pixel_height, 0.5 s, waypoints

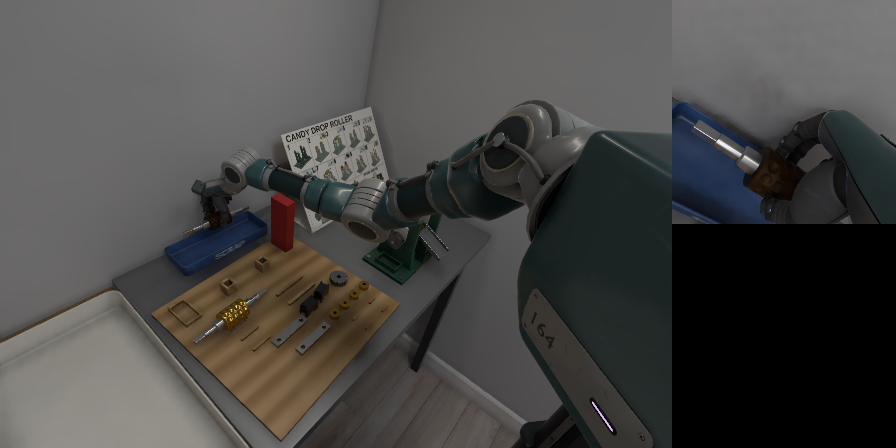R -253 608 787, 0 100 -1, -74 1 68, 37, tips 16 20 124, 23 73 125, 7 73 125, -10 42 56, -22 42 51. Base. Camera 703, 6 60 80, 99 -11 0

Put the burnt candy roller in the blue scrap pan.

R217224072500500501486t505547479i498476493m499477491r501499501l500500500 B500500500
